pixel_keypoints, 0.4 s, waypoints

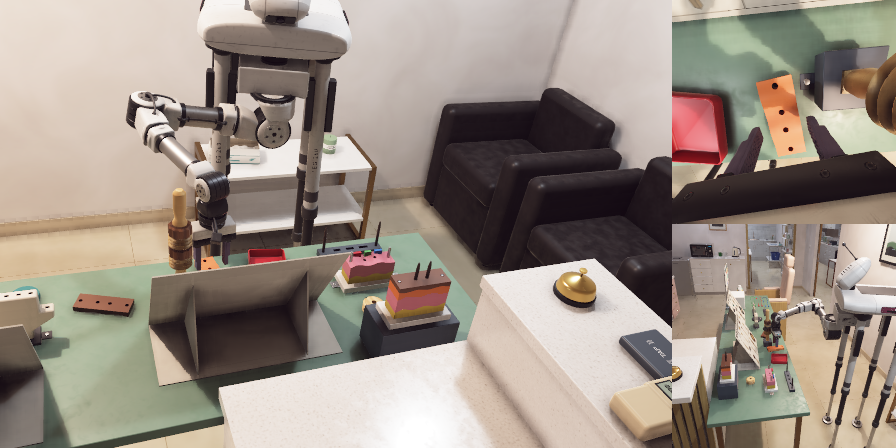R -320 98 1619, -12 83 54, -87 18 -46, 61. Base. Camera 1061, 12 -83 -55

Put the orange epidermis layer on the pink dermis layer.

R376515513 B500500500
